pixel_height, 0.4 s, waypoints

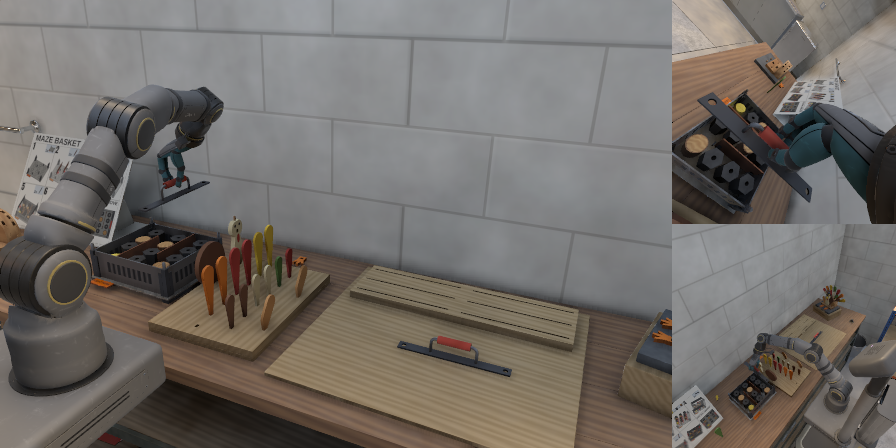R -380 399 1242, 1 100 4, -89 -1 45, 9, tips 13 27 104, 18 49 105, 3 50 105. Base. Camera 657, 0 38 93, 100 -1 0

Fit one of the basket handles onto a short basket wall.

R173181259500500500491t500511497i499493497m501496498 B500603499
